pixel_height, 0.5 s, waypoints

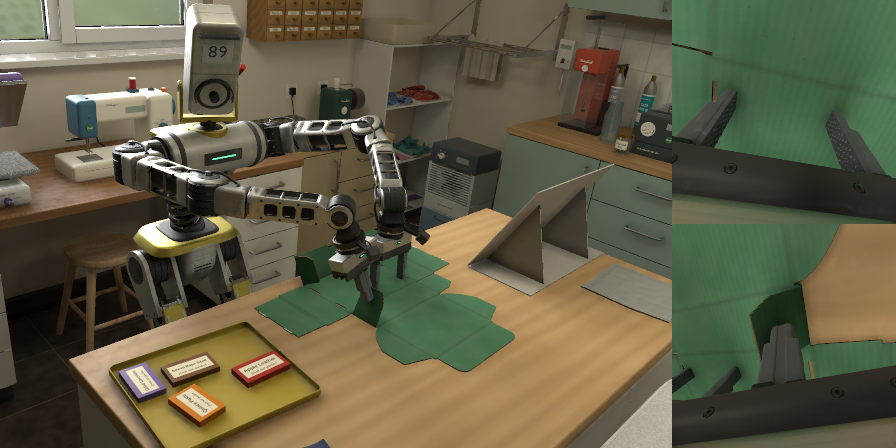R 126 696 1213, 35 93 1, -65 26 -72, 0. L 191 740 1373, 6 100 -5, -70 0 -72, 90. Base. Camera 756, 3 40 92, 100 -8 0

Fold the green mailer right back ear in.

R376303022511498491500 L386284001501500501500 B500500500
